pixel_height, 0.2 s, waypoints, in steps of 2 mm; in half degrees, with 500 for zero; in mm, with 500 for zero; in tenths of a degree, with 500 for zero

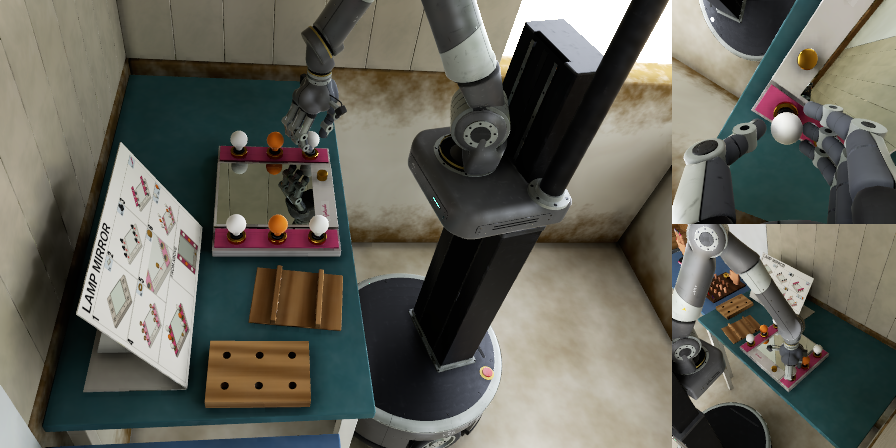R 46 986 1224, 0 100 0, -79 0 -61, 49, tips 0 -37 176, 30 34 178, 0 35 178, -30 34 178. Base. Camera 1923, 8 73 68, 99 -11 0

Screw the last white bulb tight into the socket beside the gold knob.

R311134469500445500499t500499500i500500500m500499500r500500500 B500500500
